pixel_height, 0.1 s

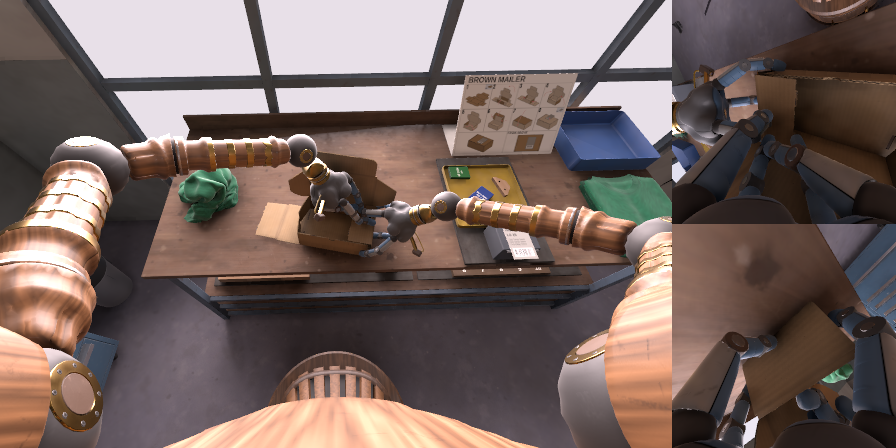R 114 869 498, -67 73 14, -71 -69 14, 44, tips 0 -28 181, 86 7 181, 0 36 126, -85 6 181. L 45 780 509, 47 87 -10, -75 34 -57, 0, tips 0 -27 161, 32 -5 189, -1 -35 190, -32 -4 190. Base. Head -2 59. Camera 908, 0 86 52, 100 0 0

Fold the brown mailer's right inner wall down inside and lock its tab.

R368232027500500499498t500501500i484493501m500498506r517494501 L347216107500500499500t500499499i501501500m500502500r500500500 B500500500
